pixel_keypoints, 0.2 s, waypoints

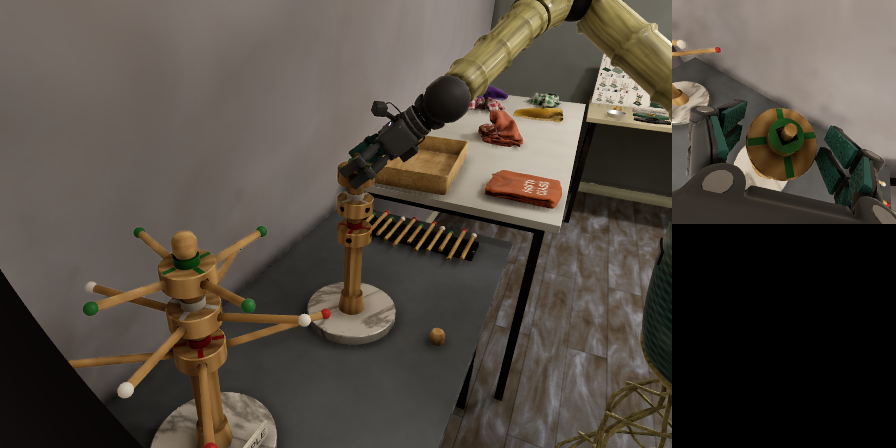R 38 -117 1001, -74 51 44, 20 -46 87, 96. Camera 756, 2 -88 -47

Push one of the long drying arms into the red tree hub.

R572360493521427493529397493
